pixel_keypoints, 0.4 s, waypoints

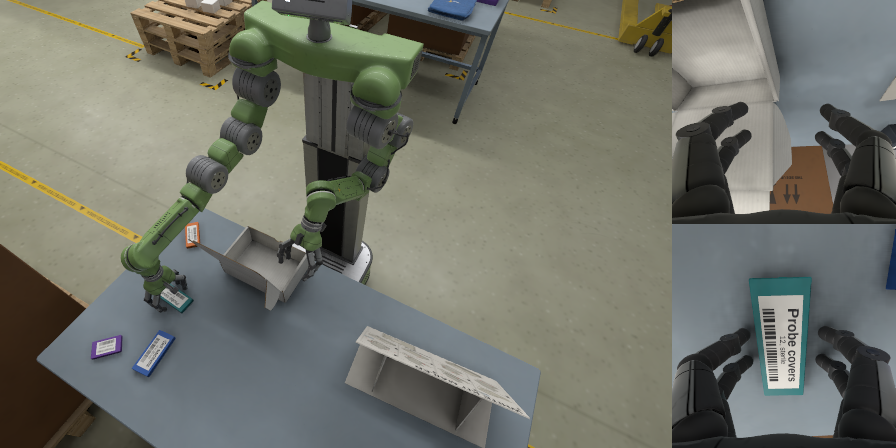R -564 242 1225, -2 59 80, -52 68 -52, 76, tips 18 -45 147, 18 46 147, -18 47 147, -18 -47 147. L -121 131 1114, -32 82 47, 79 50 -35, 80, tips 19 48 147, 18 -48 147, -18 -48 147, -18 48 147. Base. Camera 1959, 2 -59 -80

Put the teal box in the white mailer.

R322579501344590498326619503t500506500i500493500m500493500r500507500 L471515500471574501449549499t500500500i500500500m500500500r500500500 B500500500
